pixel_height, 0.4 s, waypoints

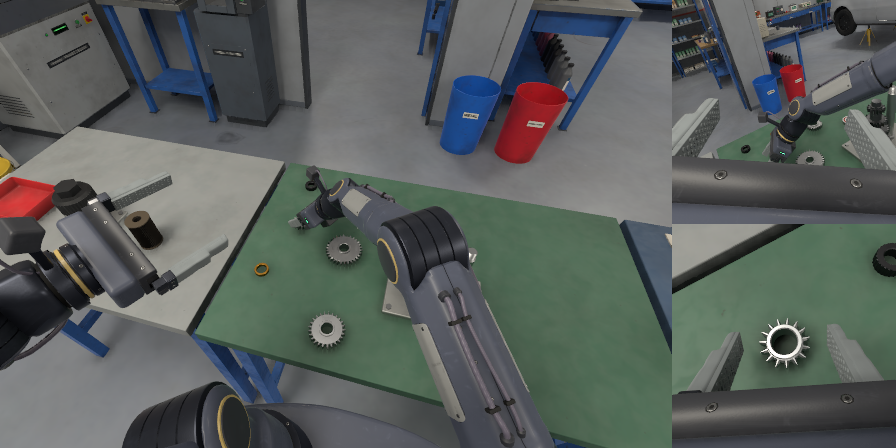R -86 652 606, -52 72 46, 66 0 75, 73. L -189 307 290, 66 7 75, 70 30 -65, 110. Base. Camera 700, 0 75 66, 100 0 0

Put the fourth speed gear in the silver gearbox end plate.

R302220018500510500490 L188211393500500500500 B500500500
